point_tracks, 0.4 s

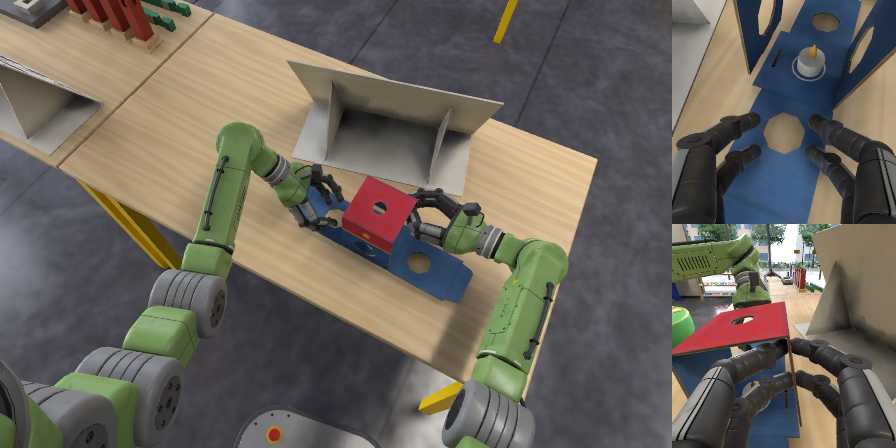R 146 -32 848, -82 -39 41, 55 -76 36, 0, tips 18 -1 143, 18 12 144, -18 17 143, -18 4 141. L -15 -29 943, 65 48 59, -22 86 -45, 46, tips 18 31 146, 18 -31 147, -18 -32 146, -18 31 146. Base. Camera 851, 1 -46 -89
0: (465.4, 231.4, 0.799)
1: (405.9, 210.9, 0.845)
2: (410.8, 203.5, 0.852)
3: (0.018, -0.001, 0.143)
4: (0.018, 0.012, 0.144)
5: (-0.018, 0.017, 0.143)
6: (-0.018, 0.004, 0.141)
10: (289.9, 180.9, 0.872)
11: (325.1, 222.7, 0.928)
12: (331.7, 197.5, 0.958)
13: (0.018, 0.031, 0.146)
14: (0.018, -0.031, 0.147)
15: (-0.018, -0.032, 0.146)
16: (-0.018, 0.031, 0.146)
base: (0.000, 0.000, 0.000)

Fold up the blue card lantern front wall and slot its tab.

0: (464.6, 231.1, 0.800)
1: (405.0, 210.7, 0.844)
2: (409.8, 203.5, 0.852)
3: (0.018, 0.016, 0.133)
4: (0.018, -0.013, 0.130)
5: (-0.018, -0.006, 0.133)
6: (-0.018, 0.020, 0.130)
10: (290.4, 183.4, 0.878)
11: (325.2, 224.7, 0.935)
12: (331.9, 199.8, 0.964)
15: (-0.018, -0.035, 0.148)
16: (-0.018, 0.026, 0.147)
